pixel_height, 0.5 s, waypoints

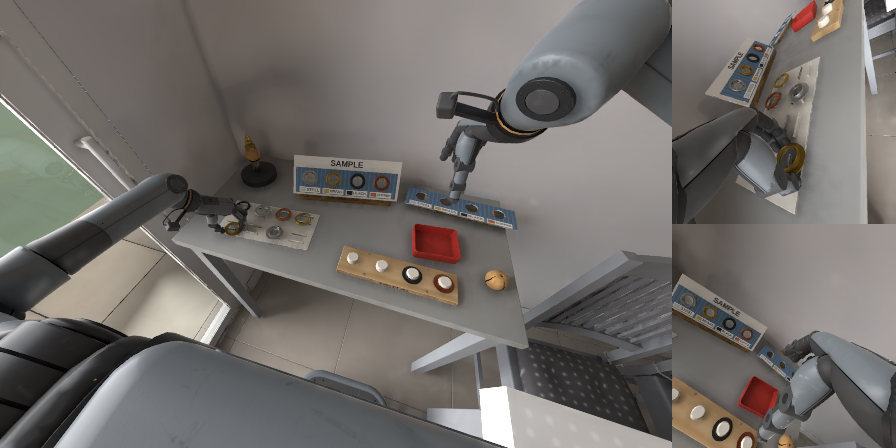R 213 258 327, 0 100 0, 26 0 96, 96, tips 17 -13 122, 29 106 123, 6 107 125, -18 107 121. L -338 571 453, -1 100 6, -90 2 -44, 43, tips 17 -15 124, 26 -73 125, 6 -75 125, -13 -40 63. Base. Camera 595, 0 78 63, 100 0 0

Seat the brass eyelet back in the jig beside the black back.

R452173336 L229223038500500500485t500495500i500504500m500502500r500500497 B500500500
